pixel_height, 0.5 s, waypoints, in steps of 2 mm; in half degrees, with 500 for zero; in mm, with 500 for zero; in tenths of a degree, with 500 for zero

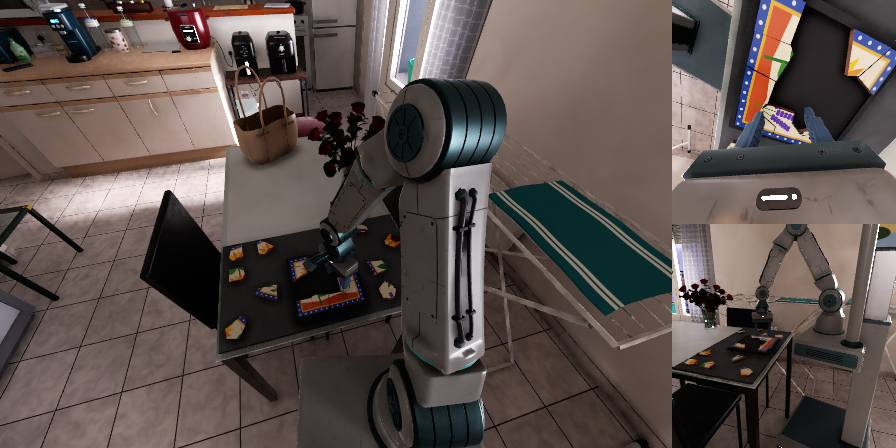R 5 665 393, 0 100 0, -66 0 76, 57. Base. Camera 1491, 0 74 68, 100 0 0

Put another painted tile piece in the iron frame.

R289280413500428501519 B500500500
